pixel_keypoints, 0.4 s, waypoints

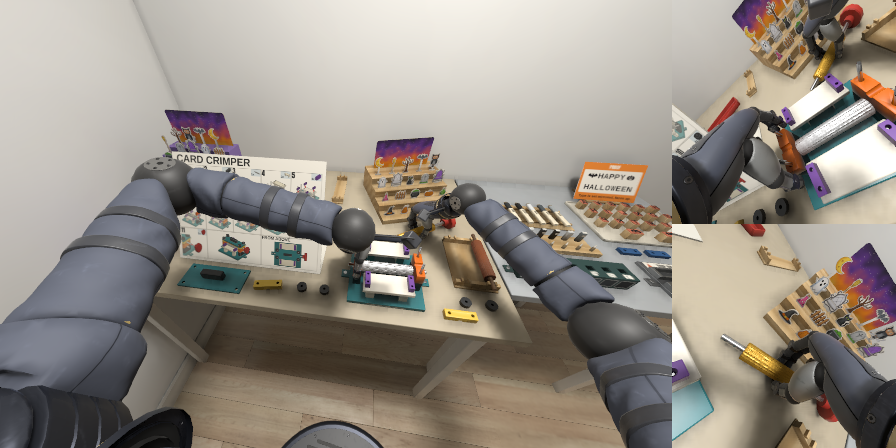R 264 23 721, 7 72 69, -37 -62 69, 24, tips 15 27 125, 24 66 126, 7 66 126, -10 40 66, -21 39 60. L 57 88 572, -1 74 67, -14 66 -74, 82, tips 15 1 125, 24 -96 126, 7 -95 126, -10 -42 58, -21 -40 52. Base. Camera 521, 0 -74 -67

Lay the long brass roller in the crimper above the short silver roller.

R588465500583513509578506491t503531488i498486495m499486493r500500497l500500497 L525498500520576495522526505t501502500i500499500m500498500r500501506l500501503 B500500500
